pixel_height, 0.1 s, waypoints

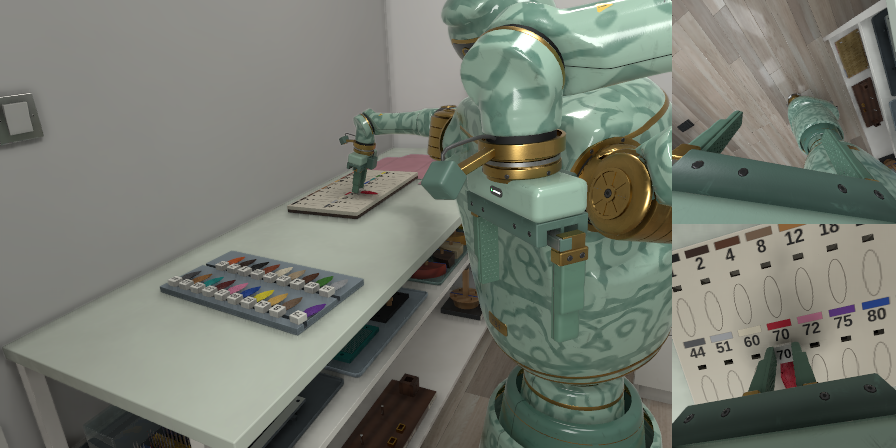R 28 443 1585, -21 97 13, 51 0 86, 22. L 152 239 432, 4 100 1, -26 0 97, 110. Base. Camera 490, -3 33 94, 100 10 0

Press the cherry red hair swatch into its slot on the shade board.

R357189041500502499478 L521294251 B500500500
